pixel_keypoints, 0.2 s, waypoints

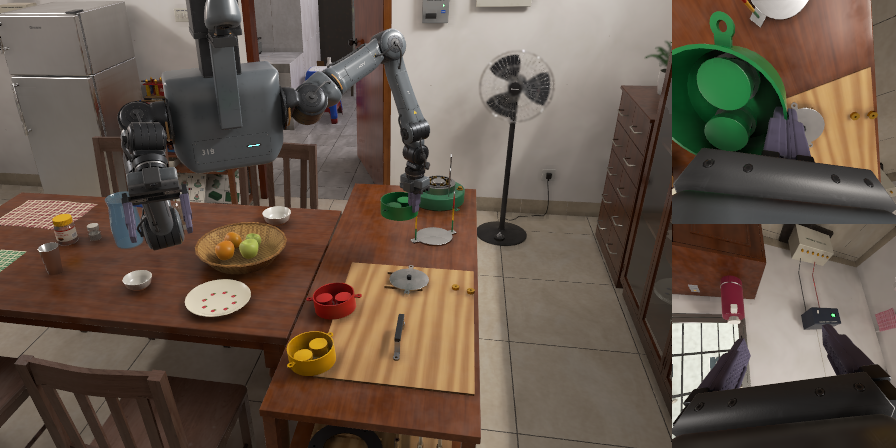R -336 11 1141, 26 89 -38, 95 -17 26, 94. L 276 -57 2101, 3 89 46, 72 30 -63, 4. Base. Camera 1144, -3 -89 -46

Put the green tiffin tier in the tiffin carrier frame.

R317428500 L586411506586459507584457504 B500500500
